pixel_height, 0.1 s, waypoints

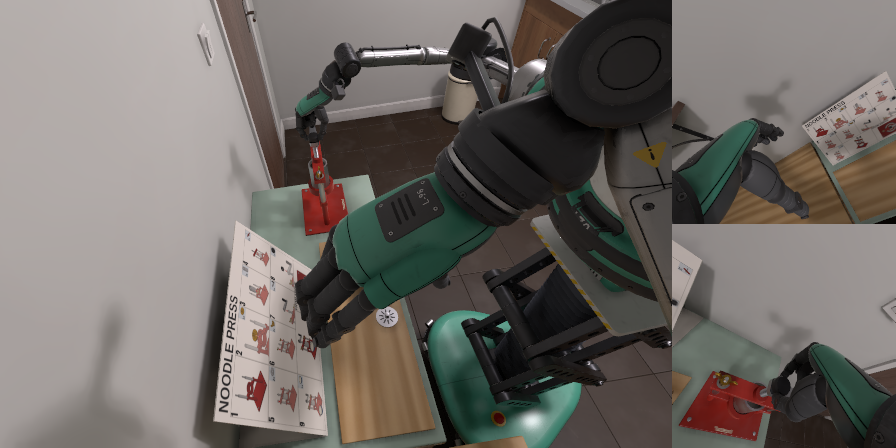R -109 541 798, -1 100 0, -100 -1 5, 12, tips 15 29 124, 15 67 125, 6 45 63, -10 43 56, -22 41 51. L 16 276 156, 0 100 0, 99 0 17, 96, tips 15 12 123, 21 -106 124, 4 -106 125, -13 -107 122, -28 -104 102. Base. Camera 837, -7 75 65, 100 9 0

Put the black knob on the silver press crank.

R313135296500500500488t500503499i500497499m500500500r500499500l500500500 L378289562500500500500 B500500500
